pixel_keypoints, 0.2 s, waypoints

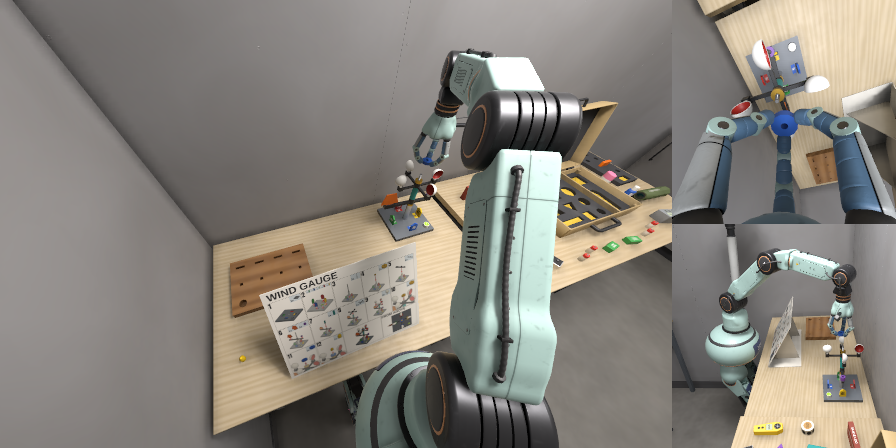R 300 -212 734, 0 63 77, -50 67 -55, 26, tips 0 -21 146, 19 10 146, -18 10 146. Base. Camera 771, 0 -62 -78

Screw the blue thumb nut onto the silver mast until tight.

R600357538589404528587411538t500509496i487493494m513492494 B500500500
